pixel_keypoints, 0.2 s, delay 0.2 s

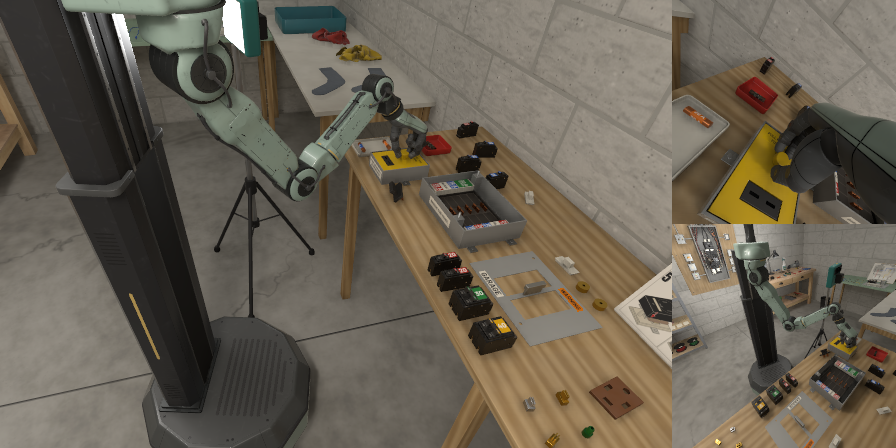R 223 -231 1312, -2 77 64, 96 -17 23, 21, tips 20 35 148, 31 74 150, 8 75 150, -14 51 67. Base. Camera 735, 4 -76 -65

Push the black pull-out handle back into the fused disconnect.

R574332490561387490575384491t500496501i500506500m500506500r500499508 B500500500
